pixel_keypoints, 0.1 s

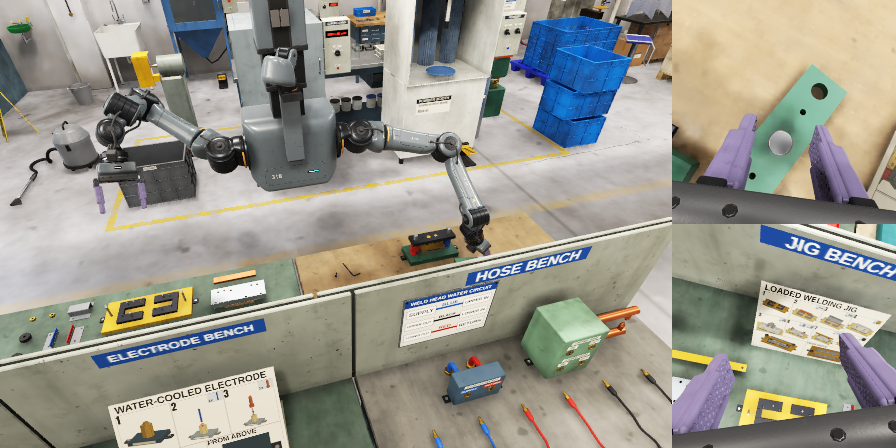R -601 -49 1100, 15 99 5, -80 15 -58, 94. L 626 118 1670, 48 45 75, 56 50 -66, 48. Base. Camera 2072, -3 -78 -62

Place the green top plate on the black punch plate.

R281410500 L637525505 B500500500
